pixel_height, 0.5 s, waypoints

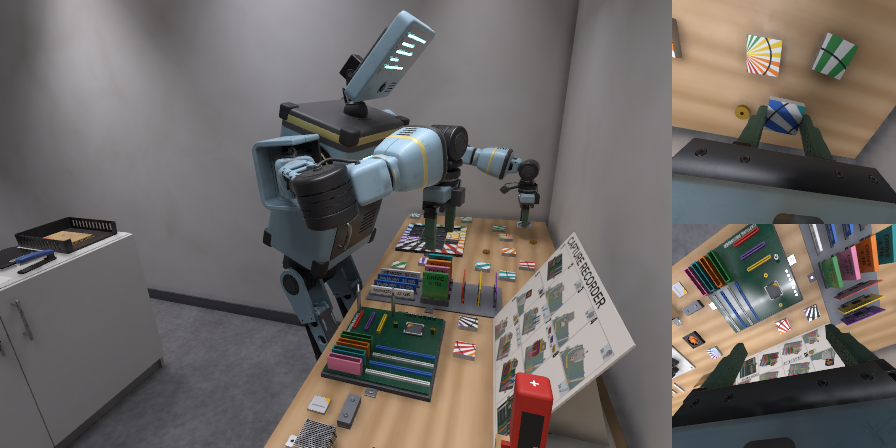R 218 325 794, -1 100 1, 57 0 82, 110. L 715 538 1410, 1 100 0, 36 0 93, 46. Base. Camera 602, -2 34 94, 100 6 0

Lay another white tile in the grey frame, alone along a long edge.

R439234278 L490214087500595501491
